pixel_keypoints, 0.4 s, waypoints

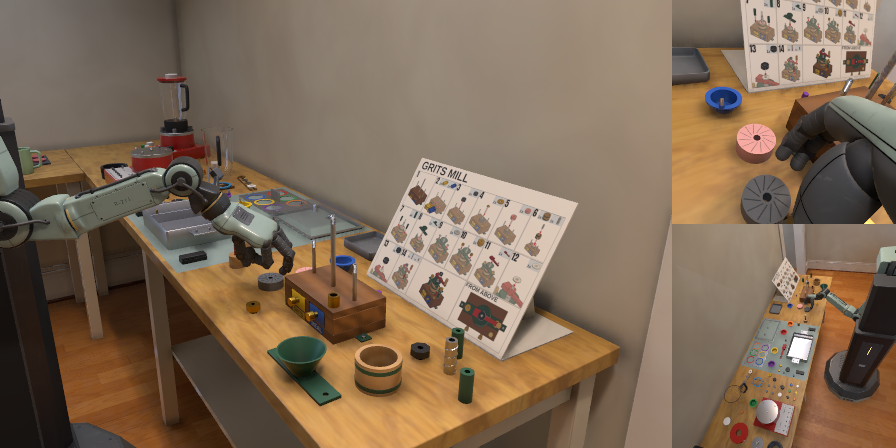R -156 85 1237, 10 78 62, 96 10 -28, 71, tips 19 11 149, 31 101 150, 8 101 150, -13 48 80. Base. Camera 1327, 0 -94 -33

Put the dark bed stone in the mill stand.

R425517516417575514452582515t500500500i500500500m500500500r500500500 B500500500
